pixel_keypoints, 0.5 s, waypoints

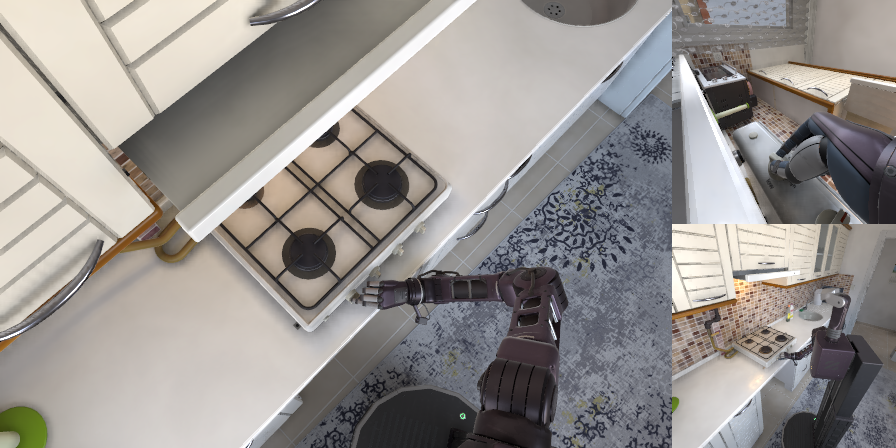R 50 176 1222, -92 2 38, -38 6 -92, 0, tips 13 30 104, 13 48 106, 5 37 61, -8 34 54, -18 33 49. Camera 2142, -1 -35 -94

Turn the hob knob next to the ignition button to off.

R565620478522607501517615499t506538475i510461471m500500494r500500497l500500496
